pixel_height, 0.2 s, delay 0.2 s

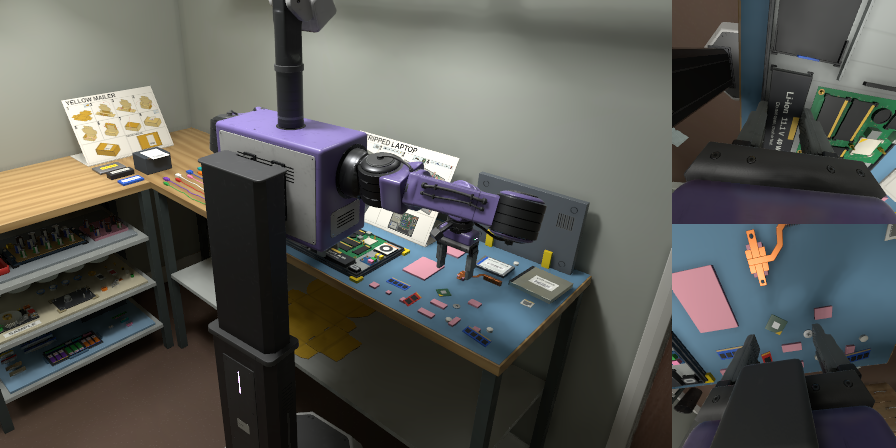R 328 758 1245, 0 100 0, 73 0 -68, 77. L -18 806 1433, 0 100 0, 70 0 72, 45. Base. Camera 840, 0 45 89, 100 -1 0

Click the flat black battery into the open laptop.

L327252020500500500490 B500500500
